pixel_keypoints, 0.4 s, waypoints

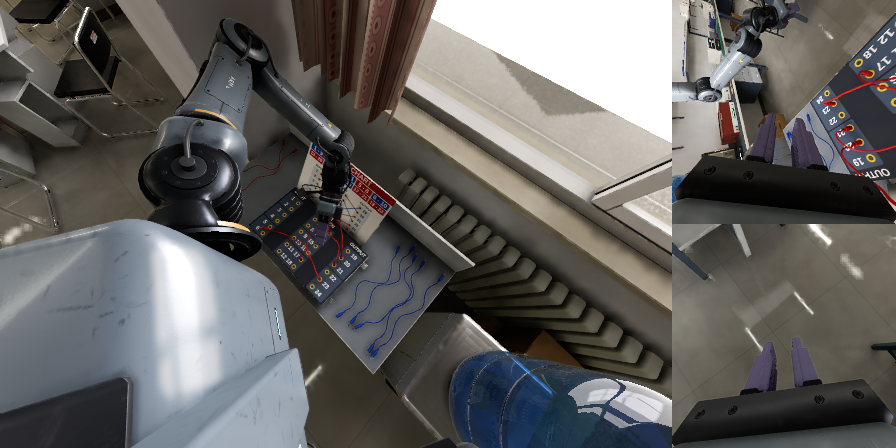R -430 471 810, -51 40 76, -29 -91 28, 24. L -48 50 695, -22 95 20, 12 -17 98, 24. Base. Head 74 69. Camera 1746, 0 -36 -93

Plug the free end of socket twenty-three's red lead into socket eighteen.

R385695500382702500380683500 L467448532472504512462506527 B500500500 E499500
